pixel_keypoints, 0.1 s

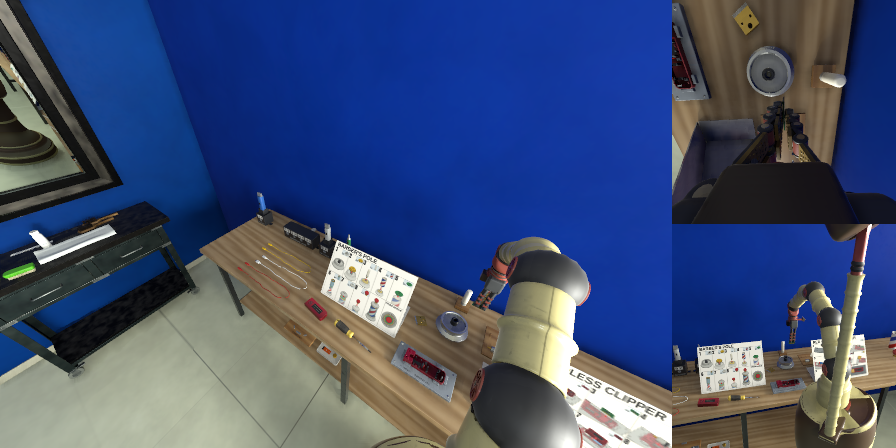R 597 326 938, 1 81 59, 59 -48 65, 4. Base. Camera 1014, 0 -81 -59

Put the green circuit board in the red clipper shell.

R645593469633624476634620467 B500500500
